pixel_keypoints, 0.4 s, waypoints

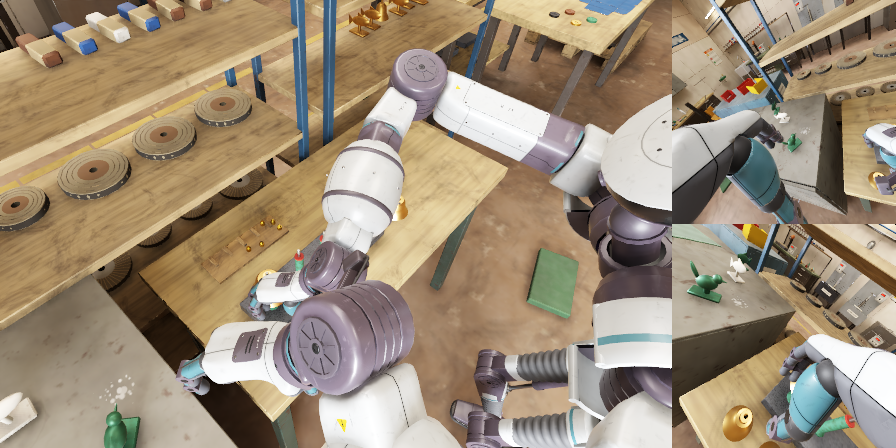R -119 204 907, -2 64 77, -94 -29 21, 72, tips 22 12 153, 33 104 155, 9 104 155. L -105 206 545, -3 63 78, 99 9 -4, 119, tips 21 14 152, 30 -130 154, 6 -130 154. Base. Camera 992, 3 -64 -77

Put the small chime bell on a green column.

R449642544472689539433667540t500500500i500500500m500500500 L408676500 B500500500
